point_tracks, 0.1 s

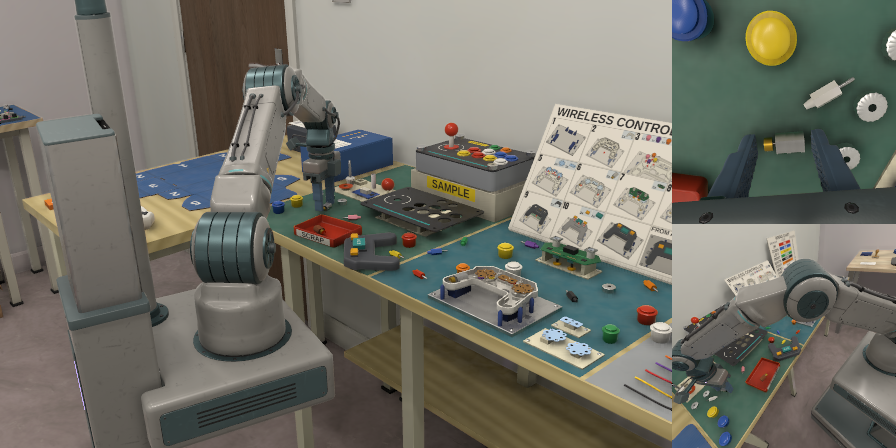R -28 -54 1834, 6 93 37, 48 -35 80, 46. Base. Camera 649, -5 -93 -37
0: (320.6, 155.6, 1.790)
1: (317.1, 205.7, 1.808)
2: (330.0, 197.3, 1.861)
base: (0.000, 0.000, 0.000)

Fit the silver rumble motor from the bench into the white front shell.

0: (320.8, 155.3, 1.789)
1: (320.0, 203.8, 1.818)
2: (327.7, 198.7, 1.850)
